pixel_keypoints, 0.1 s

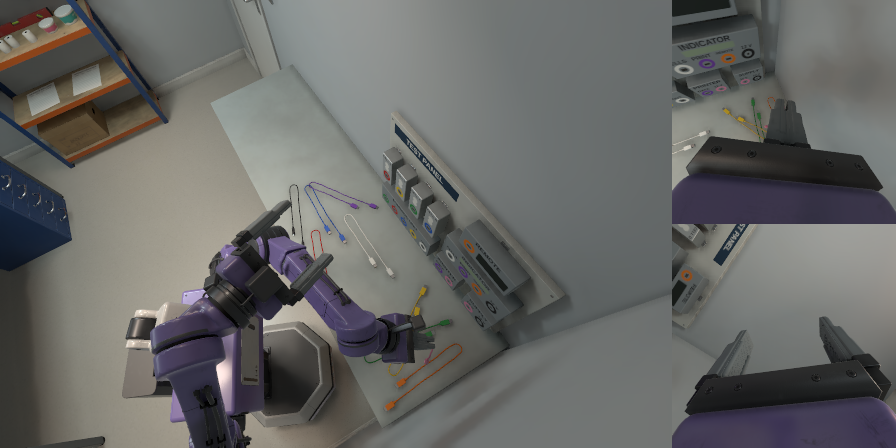R -49 17 504, 64 -65 42, -57 -76 -30, 94. L 204 268 759, 79 29 55, -2 90 -44, 3. Base. Camera 1235, -12 -45 -89

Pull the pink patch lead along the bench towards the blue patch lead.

R406603500 L552667500589686498588666502 B500500500
